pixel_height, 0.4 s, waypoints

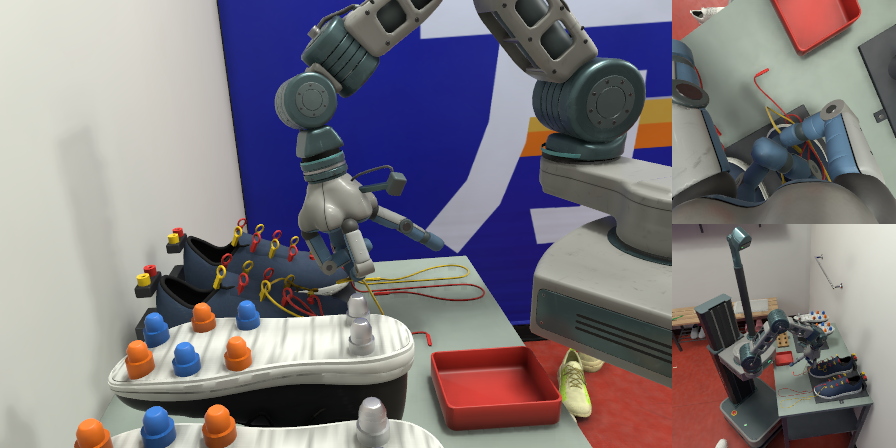R 11 333 656, 22 97 -10, -94 18 -29, 84, tips 0 -126 136, 7 0 132, 0 -23 98, -7 0 132. Base. Camera 433, -2 34 94, 100 7 0

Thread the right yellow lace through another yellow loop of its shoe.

R289270145490578498499t500501501i494500495m500500501r506500494 B500500500
